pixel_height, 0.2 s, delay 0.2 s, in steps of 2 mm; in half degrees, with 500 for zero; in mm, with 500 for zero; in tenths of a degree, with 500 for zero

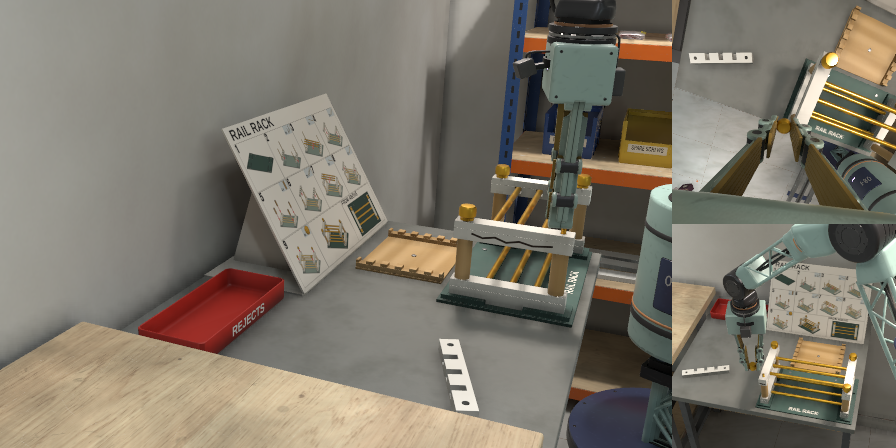R 338 325 1052, 1 100 1, 17 -1 99, 26. Base. Camera 1316, 1 32 95, 100 -3 0

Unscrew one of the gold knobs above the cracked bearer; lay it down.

R548233482499570502490 B500500500
